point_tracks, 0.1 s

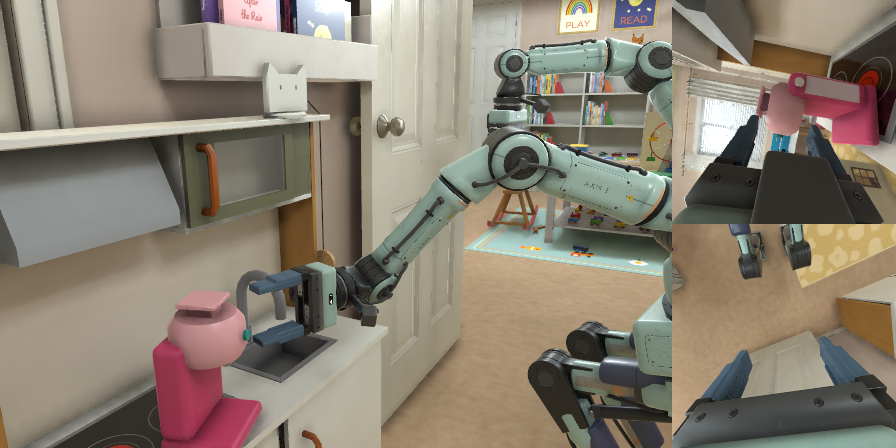R 402 -146 1250, 2 97 24, -71 18 -68, 94. L -107 130 764, -77 17 -62, 3 97 24, 69. Camera 464, -2 -97 -24
0: (507.3, 109.8, 1.222)
1: (515.8, 159.1, 1.289)
2: (492.4, 164.0, 1.211)
10: (325.9, 291.7, 0.839)
11: (263.4, 340.8, 0.775)
12: (259.8, 283.6, 0.754)

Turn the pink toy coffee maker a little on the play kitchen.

10: (315.9, 296.3, 0.826)
11: (251.3, 346.4, 0.763)
12: (247.2, 288.4, 0.742)
